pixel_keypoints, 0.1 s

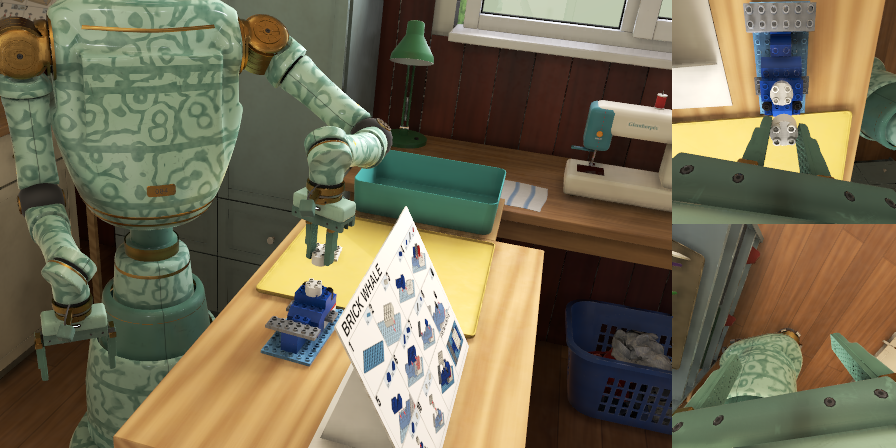R -488 271 1375, -7 90 43, -92 11 -38, 110. L -30 59 1373, -8 89 44, -83 -31 47, 30. Base. Camera 1579, 7 -90 -43

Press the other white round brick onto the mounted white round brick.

R239631500 L483476486474560481483565491 B500500500
